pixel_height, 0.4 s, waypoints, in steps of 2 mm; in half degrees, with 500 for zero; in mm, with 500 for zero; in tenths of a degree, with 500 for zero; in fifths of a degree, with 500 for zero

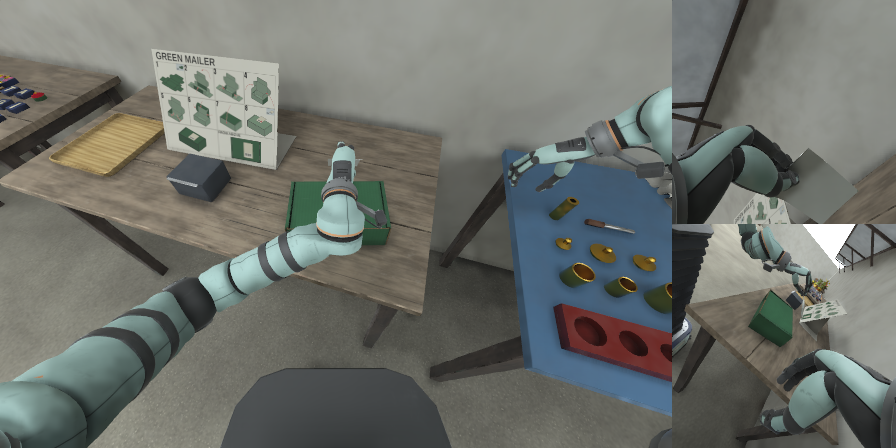R 414 382 379, 0 100 0, -93 0 38, 36, tips 13 15 105, 18 64 105, 4 64 105. L 18 353 429, 0 56 83, 0 83 -56, 0, tips 13 -33 104, 17 -42 105, 4 -43 105. Base. Head 0 46. Camera 1342, 0 81 58, 100 0 0

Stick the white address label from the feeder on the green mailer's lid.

R457174481500504500499t500499500i500499500m500499500 L344177473501498495500t500496499i500503499m500501500 B500500500
